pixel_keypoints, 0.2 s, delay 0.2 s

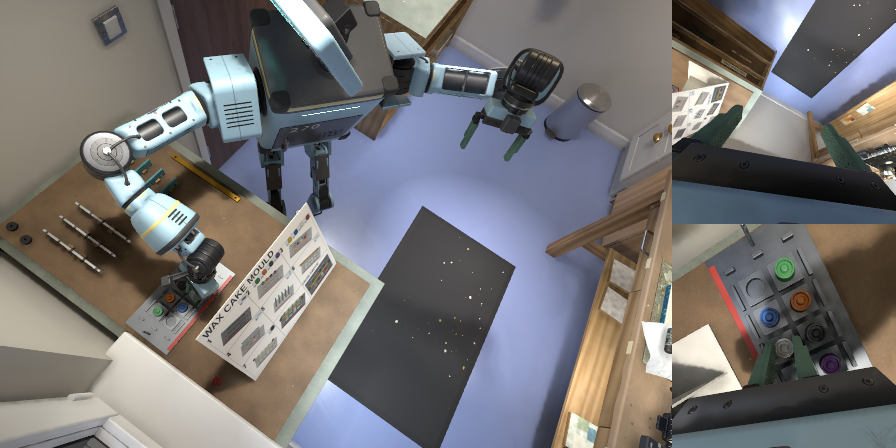R -410 200 1039, -43 57 70, -66 -73 19, 24. L 386 -191 927, -23 67 71, 97 25 8, 110. Base. Camera 1974, 18 -39 -90

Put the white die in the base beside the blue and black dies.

R364573500363613499352591501 L675325500
